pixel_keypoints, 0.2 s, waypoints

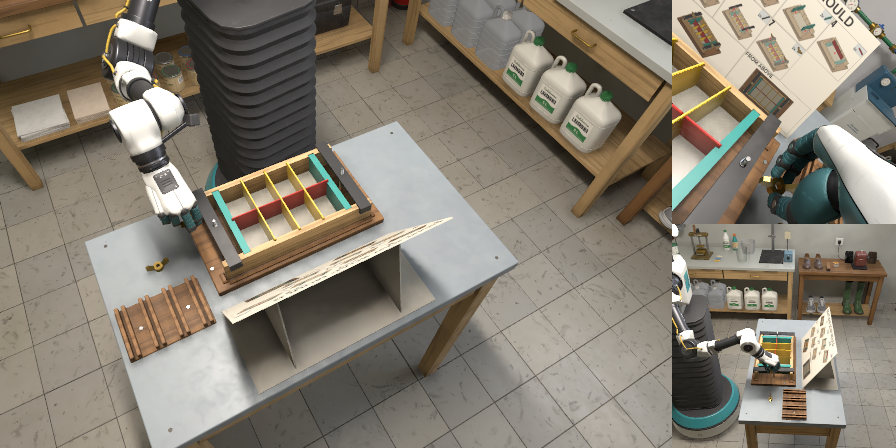R -306 -9 1016, -4 56 83, 58 69 -43, 13, tips 15 31 124, 24 60 125, 7 58 125, -10 41 57, -22 41 52. Base. Camera 970, 4 -56 -83

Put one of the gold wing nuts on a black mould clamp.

R365429508373480503379488510t501510496i499495499m500495498r500502499l501500500 B500500500
